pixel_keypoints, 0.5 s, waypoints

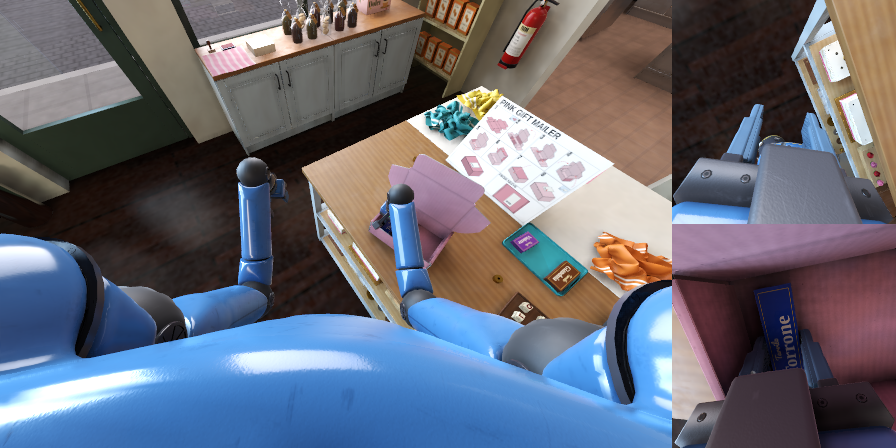R 219 -3 880, 11 36 93, 76 57 -32, 39. L -202 -92 777, 1 15 99, 100 4 -2, 49. Base. Camera 787, 0 -48 -88

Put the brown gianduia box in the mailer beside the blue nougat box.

R559474478548486483564502478 L430443500
